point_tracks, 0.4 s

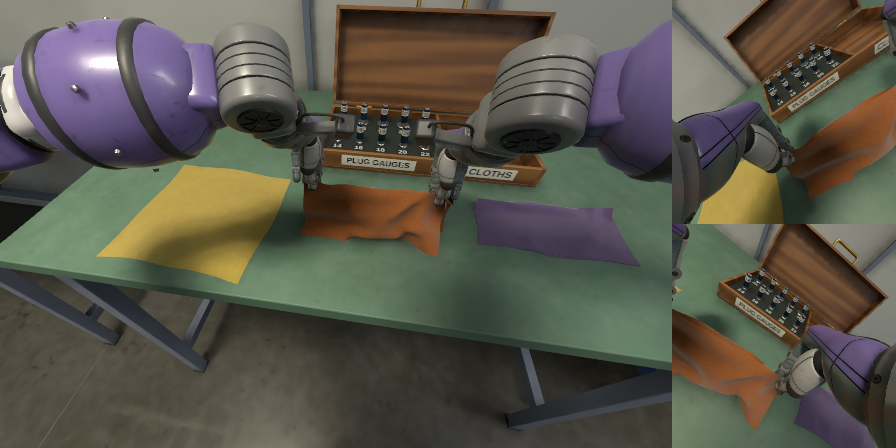R 163 -50 440, 0 66 75, 14 -74 66, 0, tips 13 36 124, 21 49 125, 4 51 125, -13 47 122. L -39 -75 460, 0 65 76, -16 75 -64, 0, tips 17 -37 124, 22 -51 126, 4 -46 123, -13 -47 122. Base. Head 9 49. Camera 388, 0 -66 -75
0: (462.6, 121.6, 0.350)
1: (437.0, 196.2, 0.433)
2: (435.6, 187.9, 0.447)
3: (0.013, 0.036, 0.124)
4: (0.021, 0.049, 0.125)
5: (0.004, 0.051, 0.125)
6: (-0.013, 0.047, 0.122)
10: (305.4, 109.0, 0.369)
11: (310.2, 182.0, 0.454)
12: (312.8, 174.3, 0.467)
13: (0.017, -0.037, 0.124)
14: (0.022, -0.051, 0.126)
15: (0.004, -0.046, 0.123)
16: (-0.013, -0.047, 0.122)
base: (0.000, 0.000, 0.000)
head: (0.151, 0.850)

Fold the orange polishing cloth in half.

0: (454.8, 127.1, 0.384)
1: (432.4, 195.3, 0.467)
2: (431.2, 187.6, 0.480)
3: (0.019, 0.068, 0.109)
4: (0.019, 0.030, 0.116)
5: (0.005, 0.042, 0.121)
10: (310.5, 115.7, 0.403)
11: (314.1, 182.4, 0.488)
12: (316.4, 175.2, 0.500)
13: (0.019, -0.068, 0.110)
14: (0.018, -0.029, 0.116)
15: (0.005, -0.041, 0.120)
